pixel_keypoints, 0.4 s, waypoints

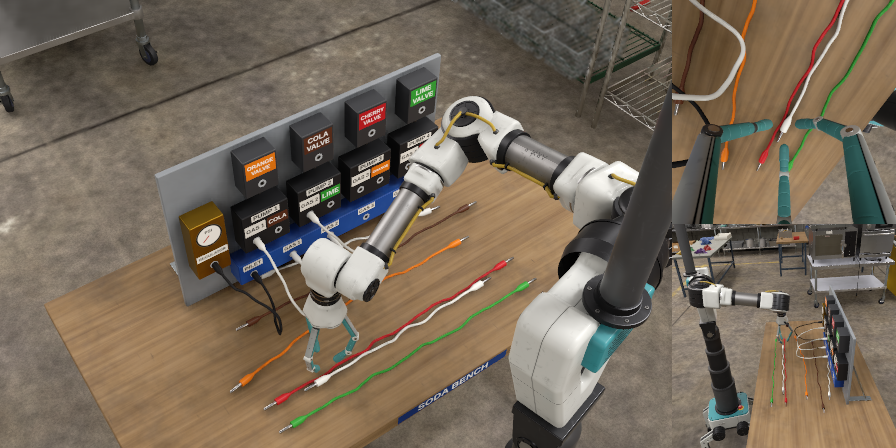R -26 277 1689, -3 70 71, 51 62 -59, 40, tips 0 -27 199, 23 13 200, -23 13 199. Base. Camera 1492, -1 -69 -73

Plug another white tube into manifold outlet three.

R485666508477700509495733508t500500500i500500500m500500500 B500500500
